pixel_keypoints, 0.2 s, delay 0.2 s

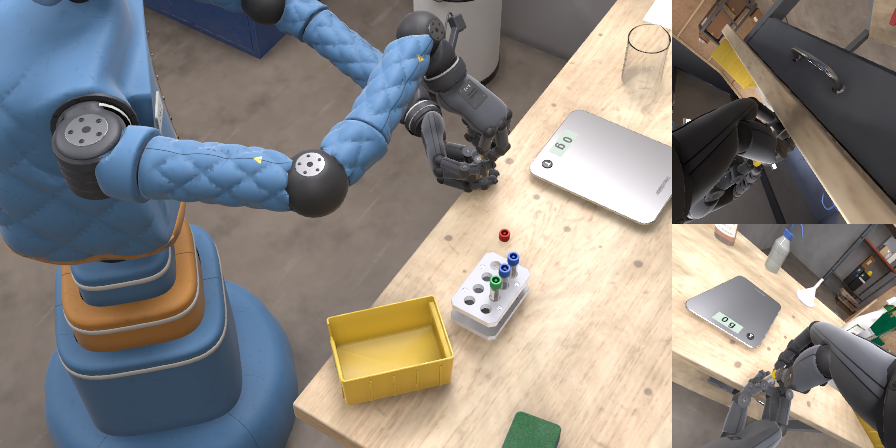R 236 -125 1765, 10 61 79, 78 44 -44, 0, tips 17 42 122, 24 54 124, 6 57 125, -14 43 56. L 252 -87 1817, 92 23 -32, 36 -79 49, 0, tips 25 -48 120, 25 -60 123, 6 -31 87, -14 -58 121. Camera 1409, -7 -62 -78

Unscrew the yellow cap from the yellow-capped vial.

R647317511638393509651398511t504527487i499485493m500484492r500500500 L584395500656409500651427499t500491496i499511496m500494509r501508496
